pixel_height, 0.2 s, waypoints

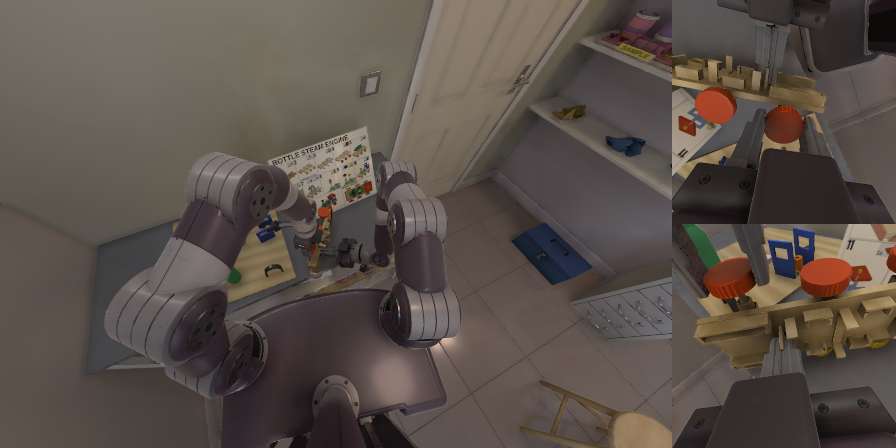R -43 772 349, -87 42 24, 27 0 96, 4. L -90 693 330, -1 100 0, -25 0 -97, 43. Base. Camera 836, 0 85 52, 100 0 0

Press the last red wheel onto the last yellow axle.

R324251065500500500496 L309247138500500500490 B500500500
